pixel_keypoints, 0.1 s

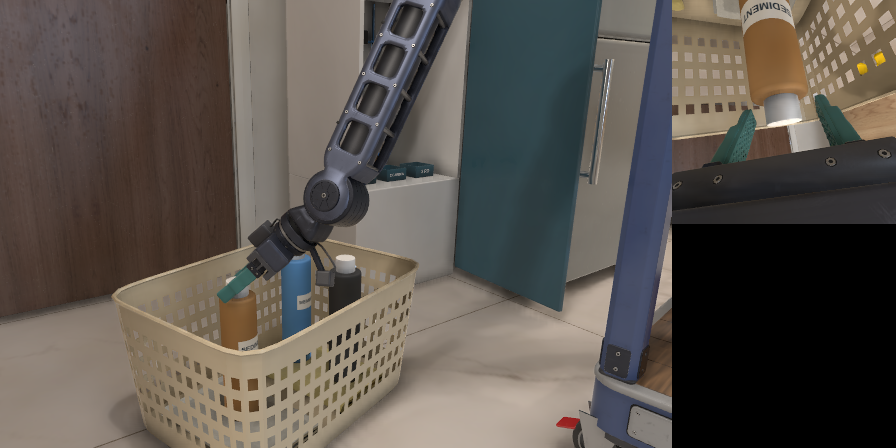R -164 98 850, -74 61 29, -16 26 -95, 68. Camera 567, 1 -97 -26

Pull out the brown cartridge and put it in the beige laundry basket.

R457506492414560493395587492
